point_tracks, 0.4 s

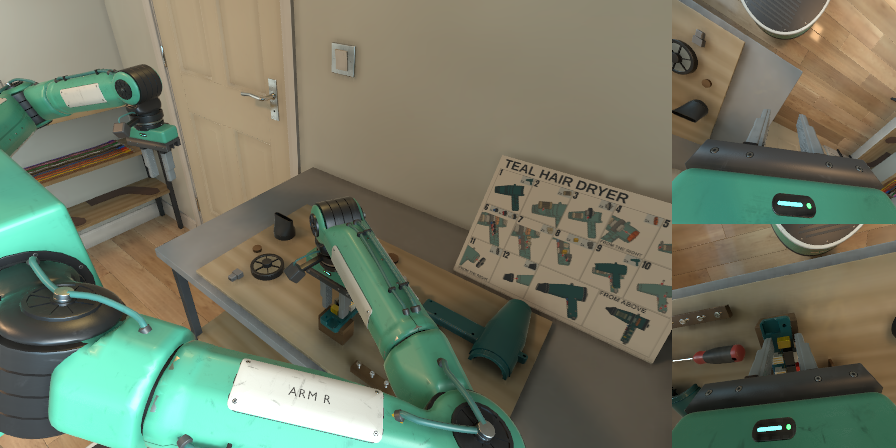R -1 163 756, -1 81 58, -77 -38 51, 32. L -420 -122 919, -2 82 57, -94 -20 26, 40. Base. Camera 651, 2 -81 -58
0: (335.2, 259.3, 0.686)
1: (344.5, 311.5, 0.743)
2: (324.5, 298.7, 0.769)
10: (148.3, 124.3, 0.850)
11: (151.2, 170.4, 0.927)
12: (171.6, 174.5, 0.911)
base: (0.000, 0.000, 0.000)

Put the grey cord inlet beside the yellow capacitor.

0: (335.1, 256.8, 0.682)
1: (345.0, 309.7, 0.739)
2: (324.1, 296.3, 0.766)
10: (148.3, 124.4, 0.851)
11: (151.3, 170.4, 0.927)
12: (171.6, 174.5, 0.911)
